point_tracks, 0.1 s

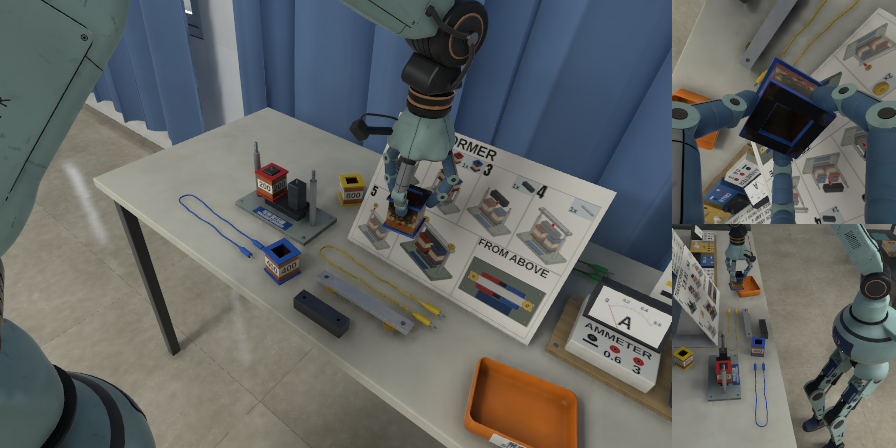R 116 -41 647, -5 76 64, 48 -54 68, 48, tips 0 -30 145, 30 15 145, -30 15 146. Base. Camera 1423, 5 -77 -63
0: (422.6, 128.0, 0.569)
1: (400.0, 208.5, 0.623)
2: (415.7, 186.8, 0.670)
3: (0.000, -0.030, 0.145)
4: (0.030, 0.015, 0.145)
5: (-0.030, 0.015, 0.146)
base: (0.000, 0.000, 0.000)

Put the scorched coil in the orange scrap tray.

0: (453.9, 155.3, 0.545)
1: (429.5, 234.0, 0.604)
2: (440.1, 214.4, 0.641)
3: (0.000, -0.021, 0.142)
4: (0.013, 0.009, 0.139)
5: (-0.012, 0.007, 0.140)
